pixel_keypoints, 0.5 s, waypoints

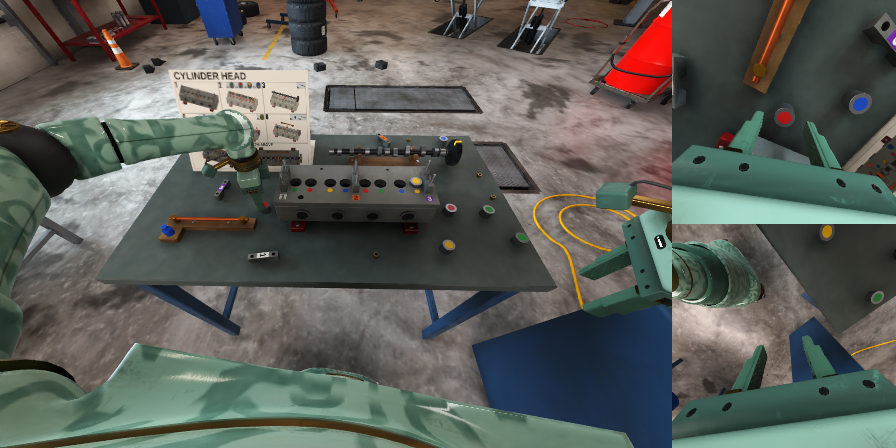R 370 93 319, 0 60 80, 49 -70 53, 51. L -217 -75 642, -1 59 81, -24 -78 57, 56. Base. Camera 531, 0 -59 -80

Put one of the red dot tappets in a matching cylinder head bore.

R863529497761629497755566498 L416423549427456540429483542 B500500500
